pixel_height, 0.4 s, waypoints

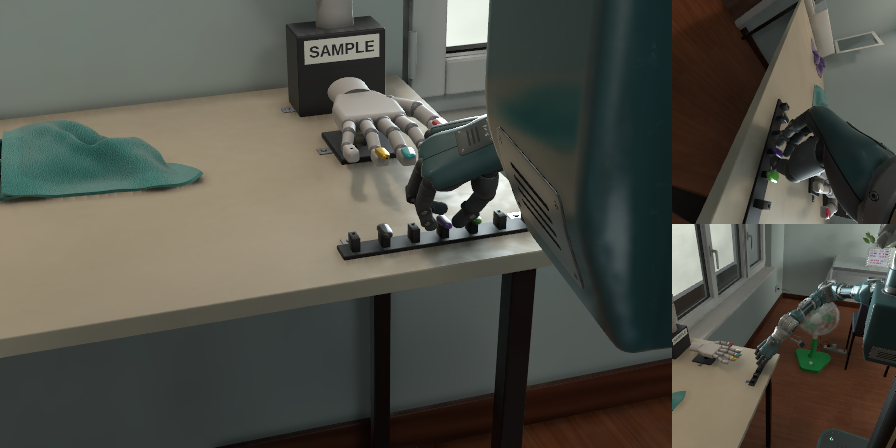R 106 502 987, -12 88 46, -99 -7 -14, 10, tips 18 28 124, 21 58 126, 5 46 118, -9 33 67, -20 34 60. Base. Camera 534, -1 46 89, 100 2 0

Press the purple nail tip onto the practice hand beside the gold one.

R441216031500500500496t500503500i500496500m500500500r500500500l501500500 B500500500
